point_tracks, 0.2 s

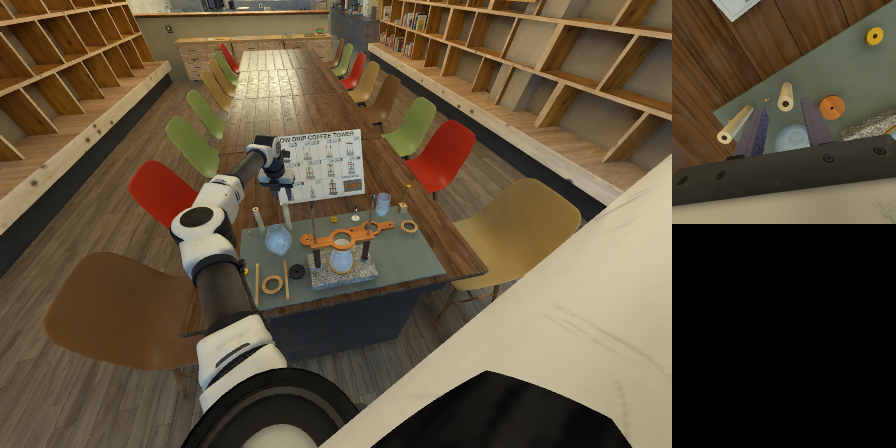R -198 -103 873, 2 56 83, 100 7 -7, 40. Base. Head -32 46. Camera 1464, 0 -69 -72
0: (274.5, 171.7, 0.773)
1: (274.2, 195.0, 0.875)
2: (289.8, 195.9, 0.871)
base: (0.000, 0.000, 0.000)
head: (-0.557, 0.806)

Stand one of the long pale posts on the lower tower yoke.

0: (274.9, 173.0, 0.777)
1: (274.4, 196.0, 0.878)
2: (290.0, 197.0, 0.874)
